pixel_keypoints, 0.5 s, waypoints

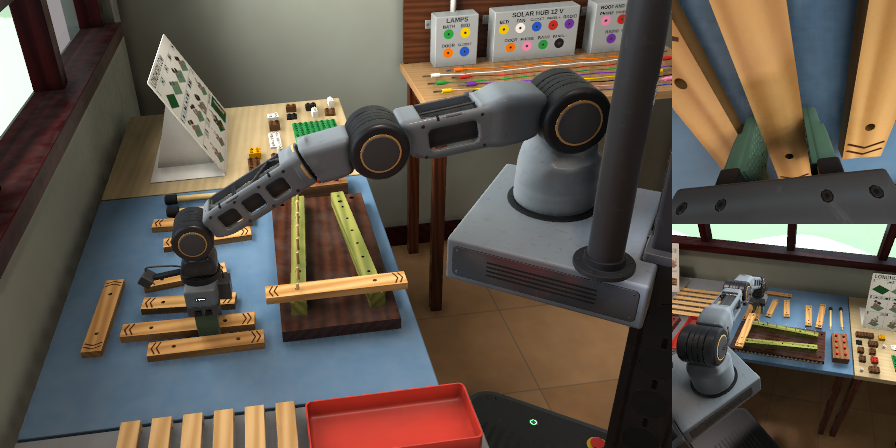R -228 177 1260, 5 86 52, -8 -51 86, 35. Base. Camera 805, -5 -86 -52

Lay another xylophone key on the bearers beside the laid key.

R369502469379593483379584459 B500500500
